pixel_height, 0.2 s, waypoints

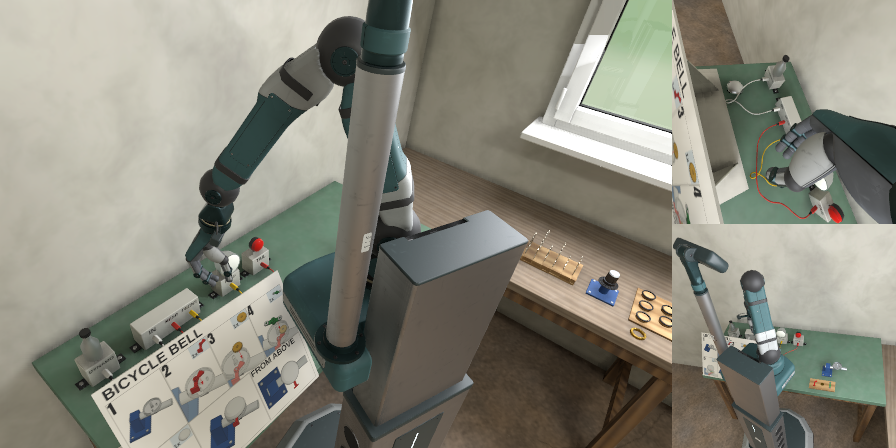R -200 702 682, 43 90 -7, -89 43 14, 26, tips 15 27 124, 21 67 125, 4 67 126. Camera 953, 5 61 79, 100 -9 0

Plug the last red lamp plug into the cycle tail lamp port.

R213283261495519501501t500500500i500500500m500500500
